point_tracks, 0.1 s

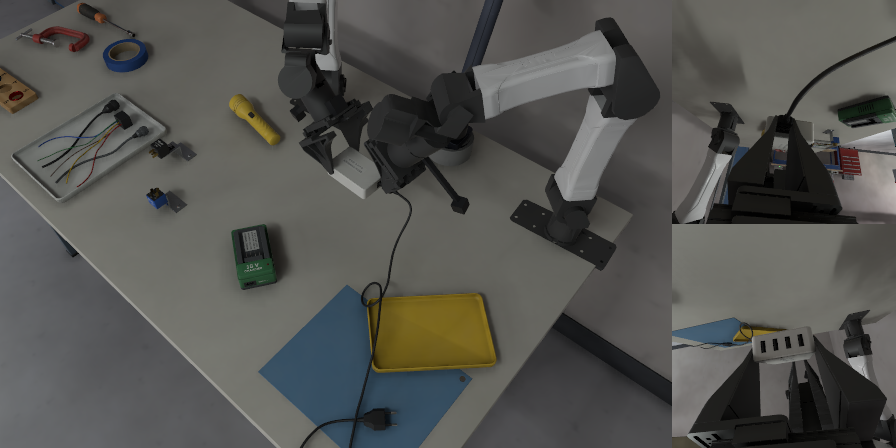R 11 -123 1080, 52 82 25, 70 -57 42, 66. L 101 -69 1035, -40 20 89, -71 56 -44, 17. Camera 1713, -3 -61 -79
0: (307.8, 104.1, 1.051)
1: (325.0, 170.5, 1.062)
2: (356.2, 147.2, 1.099)
10: (425.7, 166.8, 0.927)
11: (383.4, 190.9, 1.026)
12: (396.8, 180.4, 1.043)

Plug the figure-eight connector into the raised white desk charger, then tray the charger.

0: (307.9, 104.3, 1.050)
1: (327.1, 169.4, 1.063)
2: (354.7, 148.8, 1.095)
10: (424.9, 166.5, 0.927)
11: (384.0, 188.6, 1.029)
12: (393.8, 180.9, 1.040)
